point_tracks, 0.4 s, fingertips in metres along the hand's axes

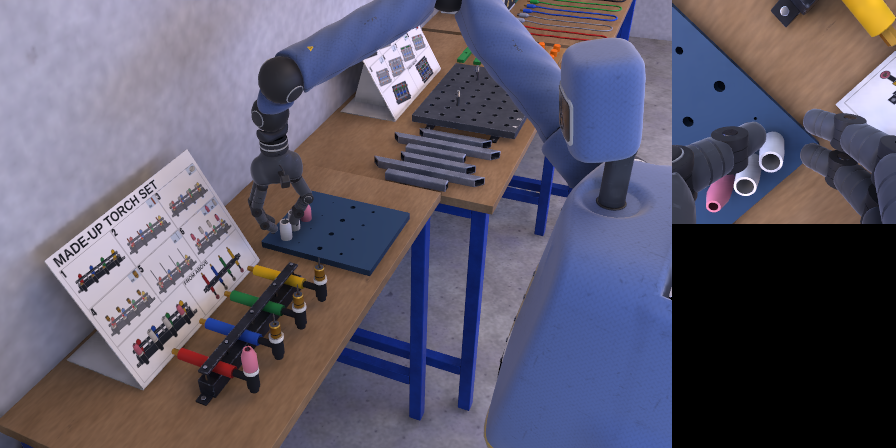R -120 -11 1606, 5 82 57, -97 19 -18, 28, tips 0 -26 177, 15 25 178, -15 25 178. Base. Camera 998, -5 -81 -58
0: (276.2, 172.3, 1.537)
1: (291.9, 216.2, 1.610)
2: (270.8, 220.2, 1.601)
3 thumb: (0.000, -0.026, 0.177)
4 index: (0.015, 0.025, 0.178)
5 middle: (-0.015, 0.025, 0.178)
base: (0.000, 0.000, 0.000)

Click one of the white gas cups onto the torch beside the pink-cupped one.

0: (279.2, 165.6, 1.575)
1: (294.9, 209.0, 1.648)
2: (274.0, 212.1, 1.642)
5 middle: (-0.015, 0.024, 0.178)
